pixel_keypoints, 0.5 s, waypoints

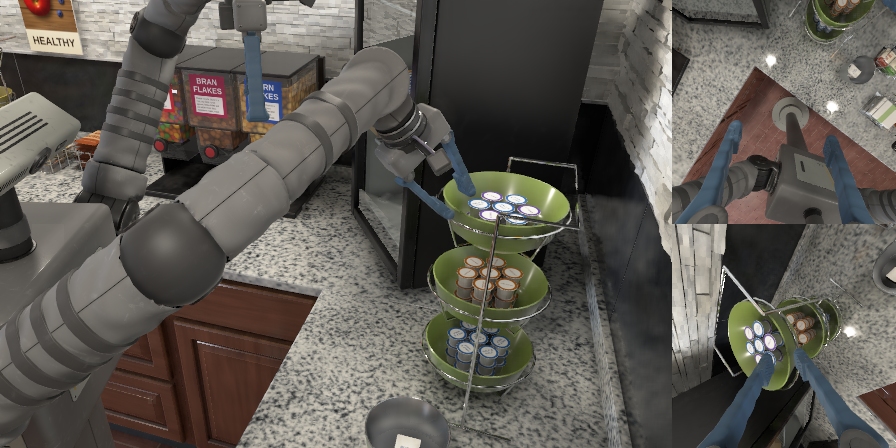R 184 -41 855, 55 55 63, -69 73 -3, 32. L -132 -202 901, 0 87 50, 17 49 -85, 124. Camera 810, 0 -87 -50

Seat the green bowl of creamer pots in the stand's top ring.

R535371434592426441561475440 L414201500
